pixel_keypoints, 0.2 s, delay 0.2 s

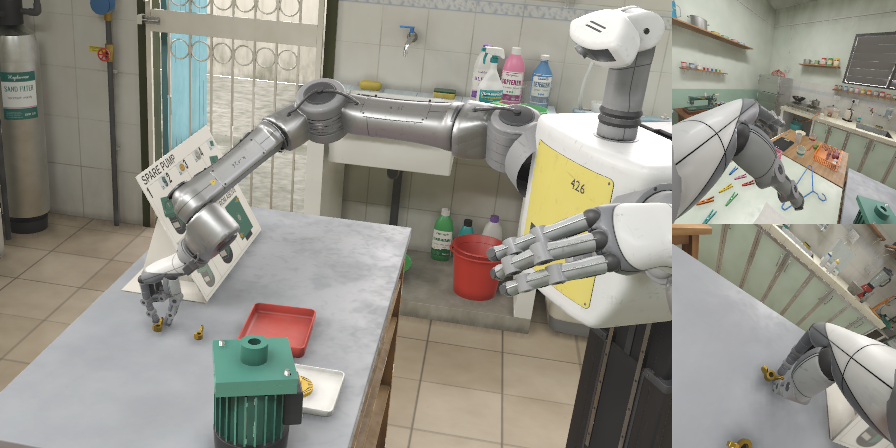R -348 185 1605, -6 92 38, -95 -17 26, 3, tips 16 35 134, 17 61 135, 7 49 68, -11 46 61. L 198 40 808, -71 39 59, 66 10 74, 104, tips 9 10 133, 25 -112 135, 7 -113 135, -11 -113 131. Base. Camera 818, 6 -92 -38

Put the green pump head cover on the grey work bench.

R324530491332615491317610492t499494500i499510500m500498510r500497510 L808488500 B500500500
